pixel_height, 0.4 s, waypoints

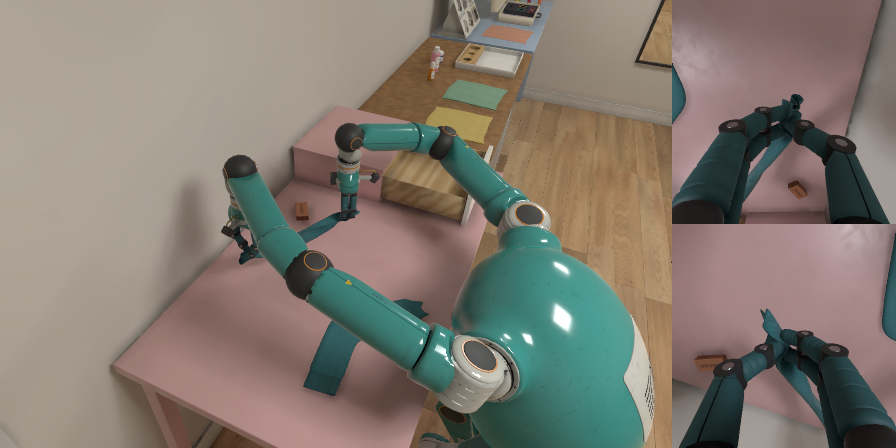R 48 801 1020, 1 100 0, 11 0 -99, 0, tips 0 -8 145, 12 4 147, -12 4 147. L -195 795 855, -1 100 1, -88 -1 47, 0, tips 0 8 145, 12 -3 146, -12 -4 146. Base. Camera 949, 2 64 77, 100 -2 0

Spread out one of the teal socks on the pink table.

R345212149500500500500t500527484i500480489m500478488 L249249155500500500500t500475485i500518490m500521488 B491442590
